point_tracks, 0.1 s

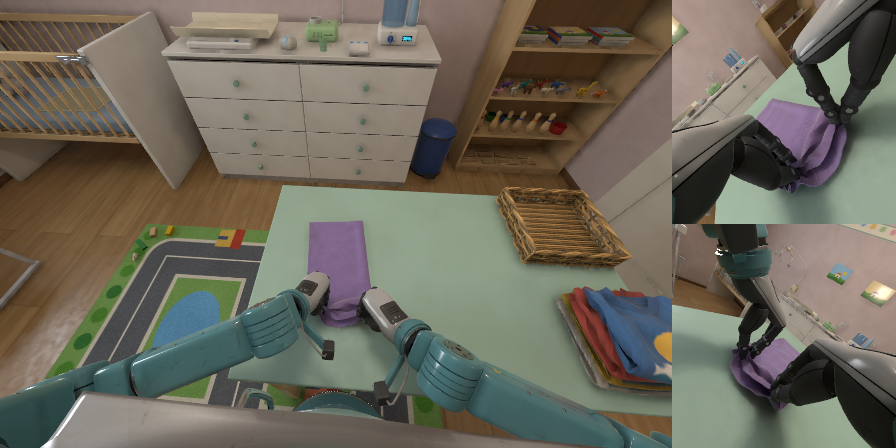R 59 192 549, -24 41 88, -33 -89 32, 0, tips 15 41 126, 22 48 125, 5 48 126. L -34 180 583, 8 58 81, -30 79 -54, 0, tips 16 -35 125, 22 -50 125, 5 -50 125. Base. Camera 1374, 0 -61 -79
0: (385.3, 305.5, 0.443)
1: (364.1, 317.4, 0.546)
2: (360.7, 308.1, 0.552)
3: (0.015, 0.041, 0.126)
4: (0.022, 0.048, 0.125)
5: (0.005, 0.048, 0.126)
10: (312.1, 281.4, 0.485)
11: (318.6, 306.6, 0.577)
12: (321.5, 298.2, 0.588)
13: (0.016, -0.035, 0.125)
14: (0.022, -0.050, 0.125)
15: (0.005, -0.050, 0.125)
base: (0.000, 0.000, 0.000)

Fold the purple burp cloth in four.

0: (385.3, 299.8, 0.439)
1: (364.4, 313.9, 0.540)
2: (360.9, 304.5, 0.547)
3: (0.016, 0.054, 0.121)
4: (0.021, 0.041, 0.122)
5: (0.005, 0.044, 0.124)
10: (311.5, 278.4, 0.480)
11: (318.6, 304.1, 0.572)
12: (321.5, 295.6, 0.583)
13: (0.017, -0.057, 0.117)
14: (0.020, -0.038, 0.120)
15: (0.005, -0.044, 0.122)
